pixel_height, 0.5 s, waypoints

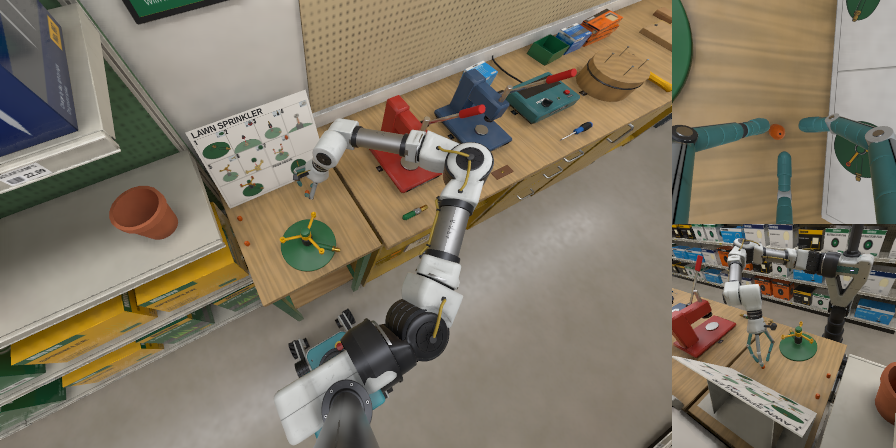R -115 860 549, -32 93 16, -2 -18 98, 36, tips 0 -24 199, 21 12 199, -21 13 199. Camera 905, 0 91 42, 100 0 0

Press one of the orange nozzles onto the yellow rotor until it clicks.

R305187043481500462499t500500500i499500500m500500500
